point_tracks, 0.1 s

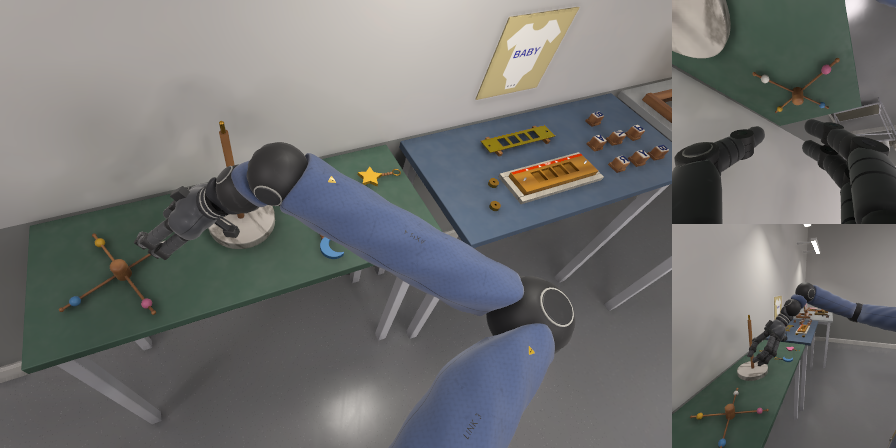R -346 5 796, -75 23 62, -27 76 -59, 50, tips 0 -37 176, 15 36 178, -15 36 178. Base. Camera 862, 6 -59 -80
0: (192.6, 210.5, 0.721)
1: (169.9, 212.1, 0.817)
2: (151.3, 239.3, 0.775)
3: (0.000, -0.037, 0.176)
4: (0.015, 0.036, 0.178)
5: (-0.015, 0.036, 0.178)
base: (0.000, 0.000, 0.000)

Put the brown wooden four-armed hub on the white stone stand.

0: (185.8, 210.5, 0.718)
1: (167.2, 213.6, 0.818)
2: (148.9, 241.5, 0.778)
3: (0.000, -0.037, 0.177)
